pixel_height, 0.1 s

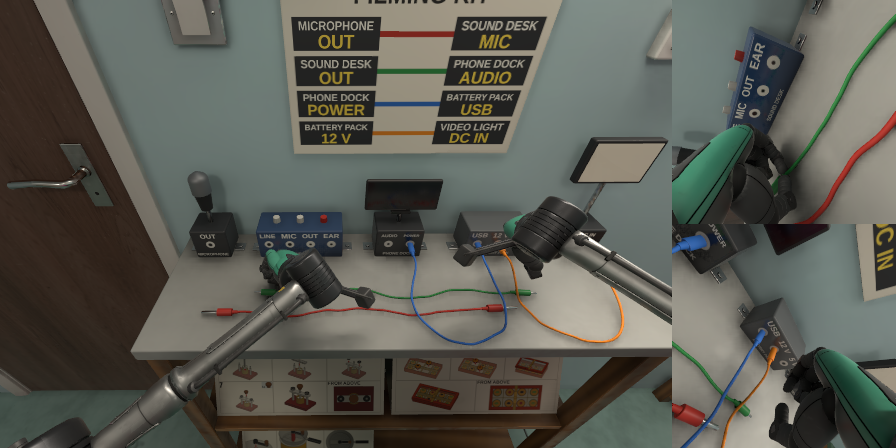R 348 417 403, 50 87 1, 7 -6 100, 6, tips 18 32 106, 18 62 108, 6 43 74, -10 40 66, -21 39 59. L -116 495 398, -50 86 3, 2 5 -100, 0, tips 17 -37 106, 19 -54 108, 7 -44 69, -10 -40 61, -21 -39 55. Base. Head 0 34. Camera 497, 0 63 78, 100 0 0

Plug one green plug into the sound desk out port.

R513262081500500500501t500500500i500500500m500500500r500500499l501500499 L267287018t501494497i501506497m500500497r500500498l500499498 B500500500 E500499
